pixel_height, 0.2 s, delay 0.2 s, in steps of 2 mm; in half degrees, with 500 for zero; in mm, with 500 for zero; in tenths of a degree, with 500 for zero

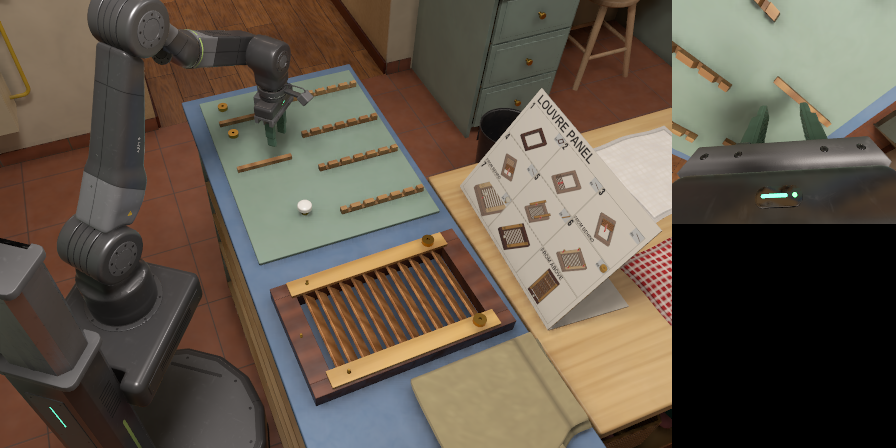R -138 1036 1158, 0 100 0, -39 0 -92, 42. Base. Camera 2001, 0 76 65, 100 0 0

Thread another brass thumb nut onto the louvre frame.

R252114481500466501500 B500500500
